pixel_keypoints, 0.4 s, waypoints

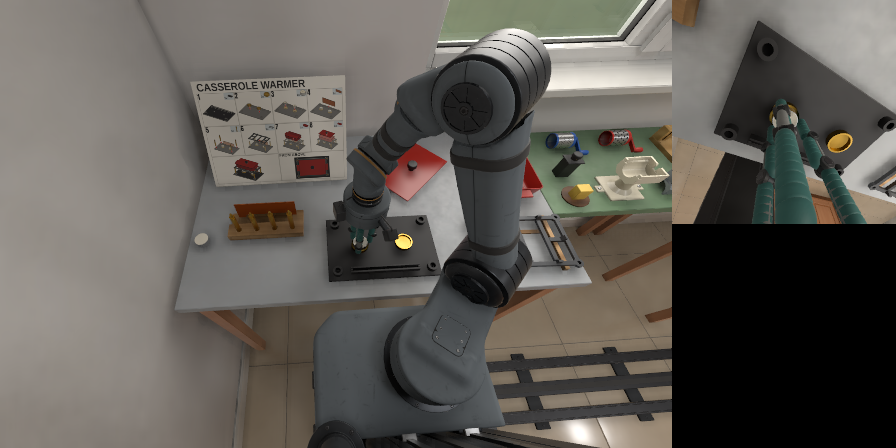R 66 45 765, 0 53 85, 24 -82 51, 36. Base. Head -4 58. Camera 1518, 0 -53 -85

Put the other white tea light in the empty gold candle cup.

R527487500520541495525507505 B500500500 E500500
